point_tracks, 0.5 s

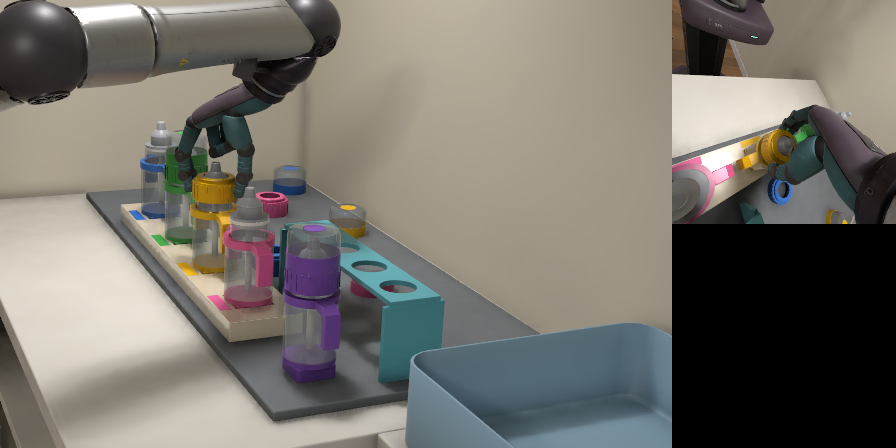R -151 -51 1411, -5 96 28, -91 -16 39, 51, tips 15 13 124, 24 80 126, 6 79 125, -10 43 56, -22 41 51. Base. Camera 1315, 4 -96 -29
0: (216.6, 88.2, 1.377)
1: (239.6, 186.9, 1.397)
2: (190.9, 178.6, 1.425)
3: (0.015, 0.013, 0.124)
4: (0.024, 0.080, 0.126)
5: (0.006, 0.079, 0.125)
6: (-0.010, 0.043, 0.056)
7: (-0.022, 0.041, 0.051)
base: (0.000, 0.000, 0.000)

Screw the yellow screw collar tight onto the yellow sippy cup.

0: (216.1, 90.7, 1.376)
1: (220.2, 190.9, 1.385)
2: (209.5, 179.5, 1.436)
3: (0.016, 0.031, 0.121)
4: (0.023, 0.071, 0.125)
5: (0.006, 0.070, 0.123)
7: (-0.021, 0.040, 0.051)
